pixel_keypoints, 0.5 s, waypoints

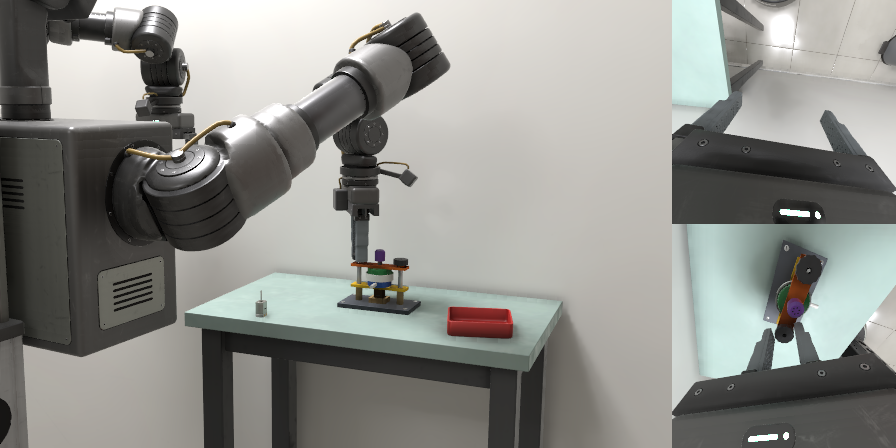R 41 50 1468, 0 99 16, 15 16 -98, 29. L -331 -95 1636, -1 99 16, -88 -8 48, 110. Base. Camera 379, 1 -99 -16

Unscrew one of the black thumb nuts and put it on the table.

R523440500534539492511544508 L329334500 B500500500
